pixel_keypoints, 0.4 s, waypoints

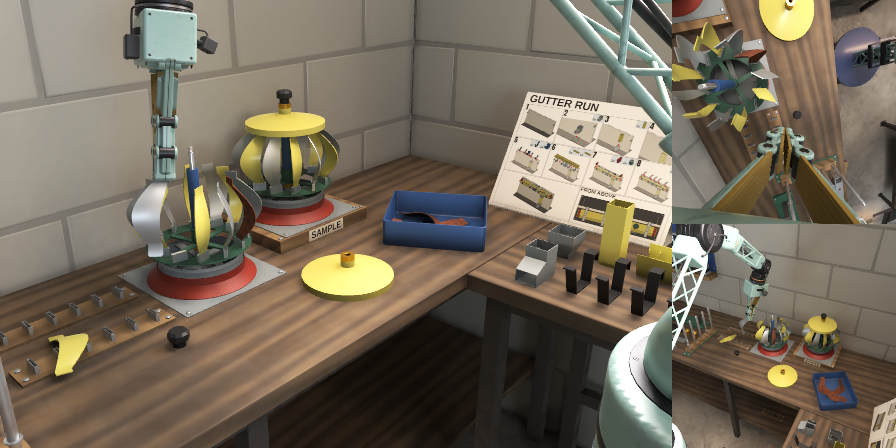R -282 -93 1070, -4 99 15, 41 15 -90, 0. Base. Camera 1371, -1 -92 -38

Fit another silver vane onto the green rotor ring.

R313296481317403503322407505 B500500500
